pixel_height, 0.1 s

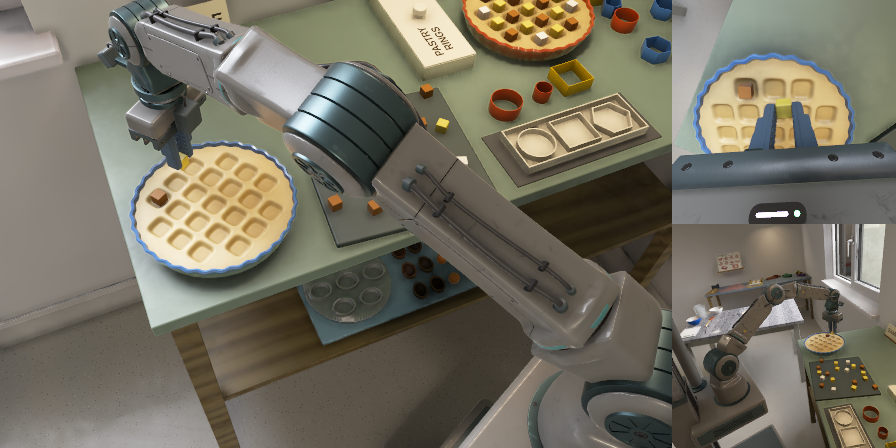R -225 745 661, -1 100 0, 47 0 88, 17. Camera 829, 0 81 58, 100 -1 0

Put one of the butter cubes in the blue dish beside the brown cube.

R172161075500509500499
